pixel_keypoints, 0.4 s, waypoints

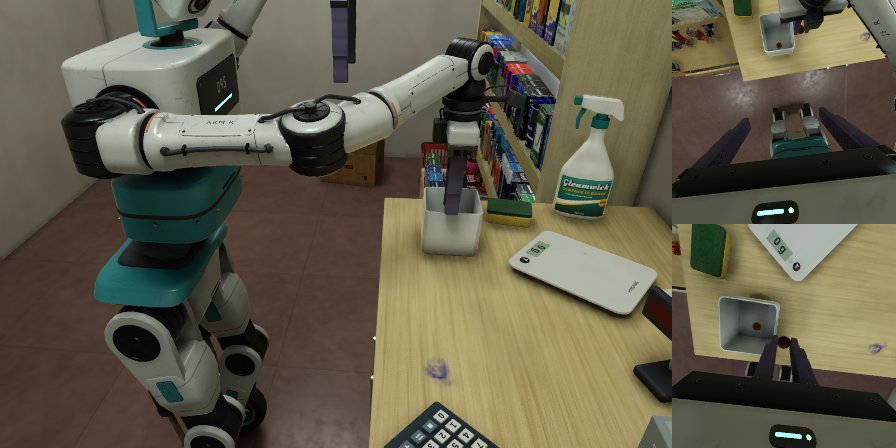R 213 -38 921, 1 86 51, -13 51 -85, 22. L 17 -286 900, 2 86 51, -12 51 -85, 128. Camera 573, -2 -86 -51

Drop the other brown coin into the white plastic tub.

R622356571615439556616446577 L508155500504278500512249500
